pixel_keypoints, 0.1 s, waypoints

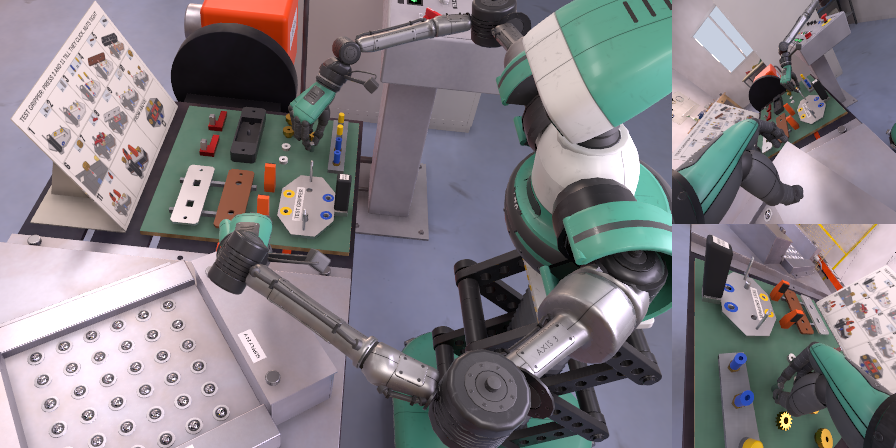R -57 -185 1424, -7 68 73, -73 47 -50, 0, tips 15 35 124, 16 56 126, 7 44 69, -10 40 61, -21 40 55. L -123 58 994, -8 51 85, 1 86 -51, 67, tips 15 -6 125, 24 -88 126, 6 -88 125, -10 -40 66, -21 -39 59. Base. Camera 951, 7 -68 -73

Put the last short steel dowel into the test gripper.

R477285472478352472473355474t501515495i502486495m500500496r500501497l500501497 L419494501421587501424519499t500500500i500500500m500500500r500500500l500500499 B500500500
